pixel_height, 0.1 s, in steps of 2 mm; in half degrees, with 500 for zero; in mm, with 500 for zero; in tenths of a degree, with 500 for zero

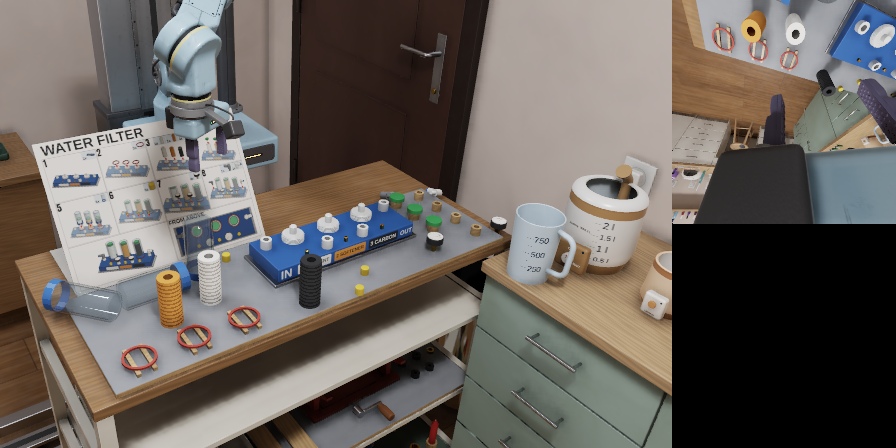R -209 470 973, 1 100 0, 41 0 91, 72. Base. Camera 1584, 3 51 86, 100 -5 0

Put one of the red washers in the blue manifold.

R201182541499500498500
